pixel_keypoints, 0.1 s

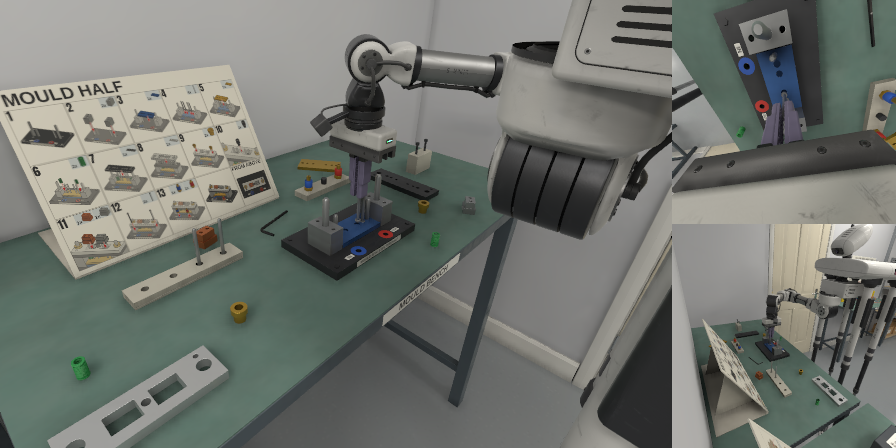R 42 -63 739, -3 86 51, -73 -37 57, 4. Base. Camera 418, 4 -86 -51

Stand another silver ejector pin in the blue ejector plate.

R519350514524449506516446503 B500500500
